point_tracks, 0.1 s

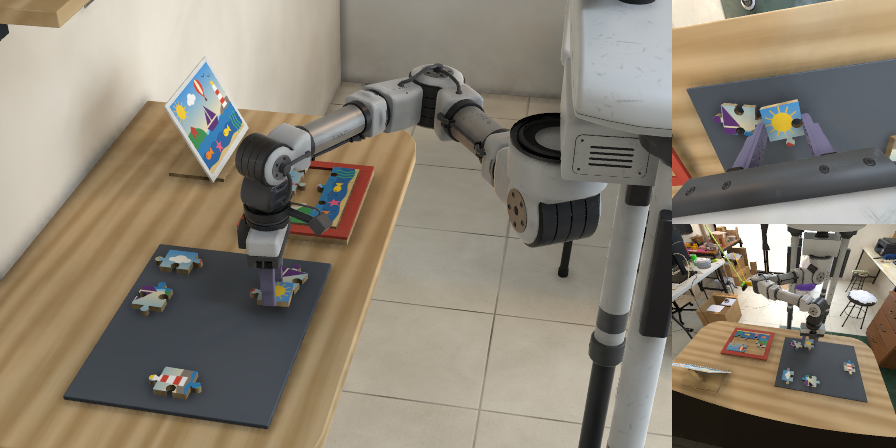R -98 96 1654, 2 84 54, -13 54 -83, 48. Base. Camera 1030, -2 -84 -54
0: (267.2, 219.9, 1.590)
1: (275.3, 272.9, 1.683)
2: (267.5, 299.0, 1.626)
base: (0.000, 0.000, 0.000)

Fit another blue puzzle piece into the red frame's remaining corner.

0: (267.0, 200.9, 1.612)
1: (279.2, 256.7, 1.699)
2: (262.8, 276.7, 1.654)
